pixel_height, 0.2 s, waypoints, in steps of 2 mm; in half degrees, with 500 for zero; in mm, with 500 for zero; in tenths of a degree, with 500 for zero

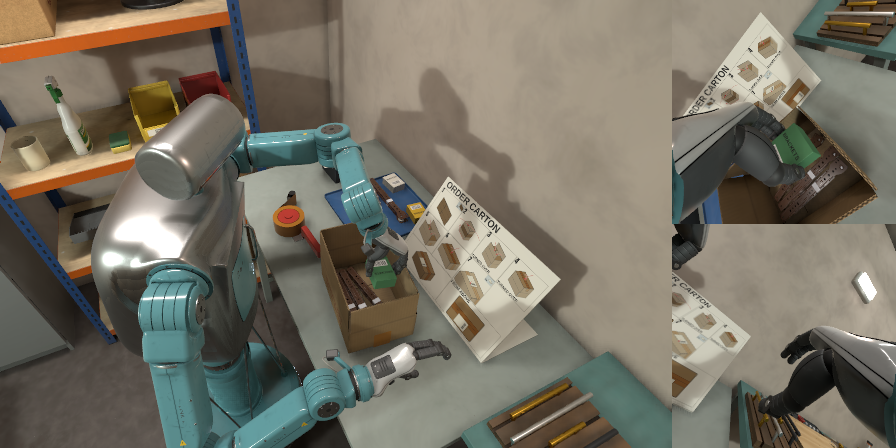R 168 785 408, 76 60 24, 59 -80 14, 70, tips 15 4 125, 21 89 125, 4 90 125. L 94 776 636, -25 97 -8, -93 -26 -26, 46, tips 15 -16 125, 21 -77 125, 4 -77 125. Base. Camera 1795, -1 70 72, 100 2 0

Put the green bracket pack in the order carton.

R427361505500500500501i500500500m500501501 L380282487499500500485t504459486i499528492m500516495 B500500500
